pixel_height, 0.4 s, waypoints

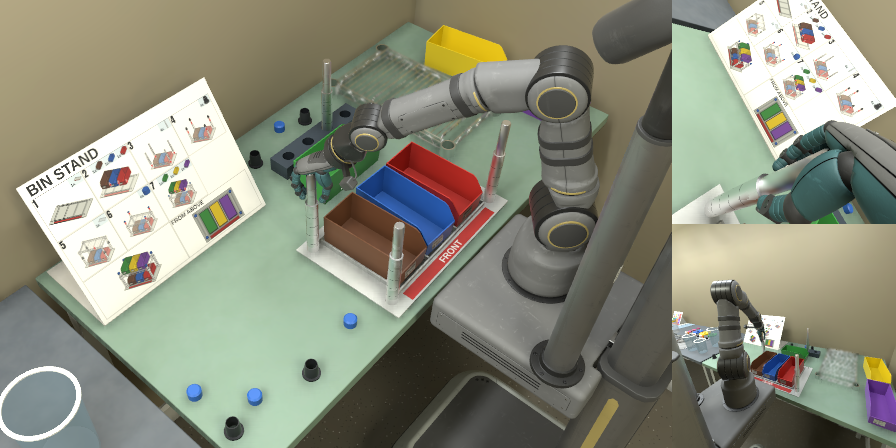R -37 979 954, 2 100 0, -93 2 37, 25, tips 13 20 105, 17 58 105, 3 58 105. Base. Camera 1146, 1 74 67, 100 -1 0

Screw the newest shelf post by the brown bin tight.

R311193169499419502499t500500500i500500500m500500500 B500500500
